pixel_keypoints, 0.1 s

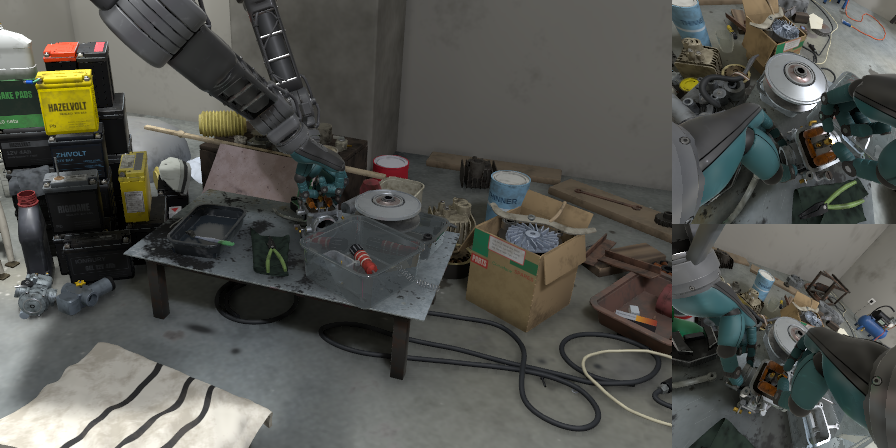R -27 -47 1255, -2 89 46, 97 -9 23, 4, tips 18 33 106, 18 61 108, 7 43 73, -10 40 66. L -41 -35 1322, -26 91 -32, -87 -37 -32, 18, tips 16 -23 124, 15 -68 125, 6 -44 68, -10 -41 61. Base. Camera 639, 2 -89 -46

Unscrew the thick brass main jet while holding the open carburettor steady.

R484375502478461505490463498t500500500i500500500m500500500r500500499 L494397501474470503484477499t499496499i501503499m500500500r500500500
